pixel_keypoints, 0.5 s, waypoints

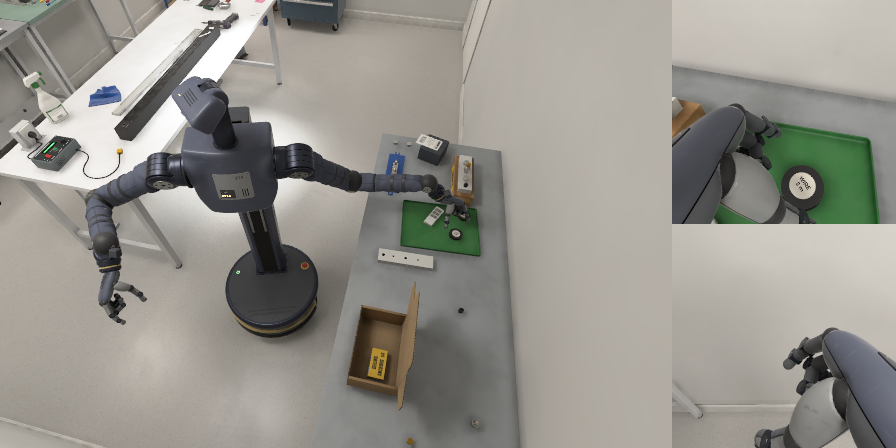R -640 269 1129, 56 70 44, -48 71 -52, 47, tips 15 4 124, 15 89 126, 6 43 75, -10 40 66, -21 39 60. L 505 -9 1497, 20 91 37, -93 30 -22, 64, tips 15 7 125, 15 -100 125, 6 -44 74, -10 -40 66, -22 -39 60. Base. Camera 2126, 1 -59 -81

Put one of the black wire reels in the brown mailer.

R264590500t500500500i500500500m500500500r500500500l501500500 L617460506612504507626496505t500496500i500503500m500500500r500500500l500500500 B500500500
